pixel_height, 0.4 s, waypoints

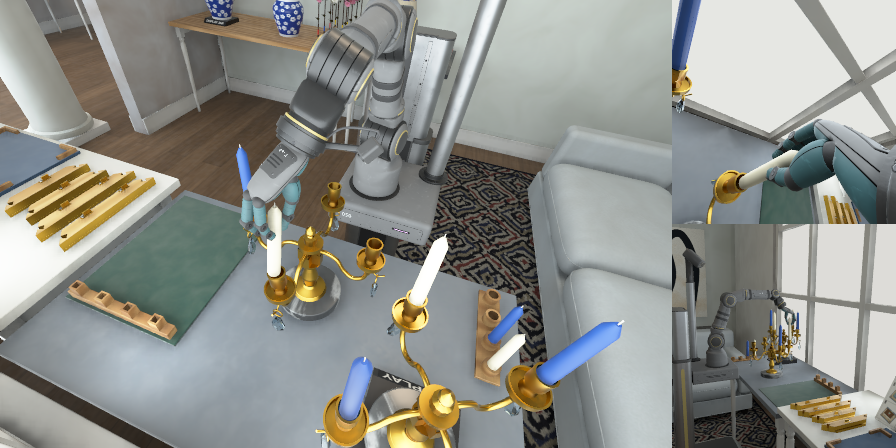R -64 313 307, -2 100 2, -77 0 -64, 11, tips 14 27 105, 20 50 105, 6 52 104. Base. Camera 656, 5 70 71, 100 -7 0

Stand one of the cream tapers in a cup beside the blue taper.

R275236324501500500489t501512497i499495498m500495498 B500500500
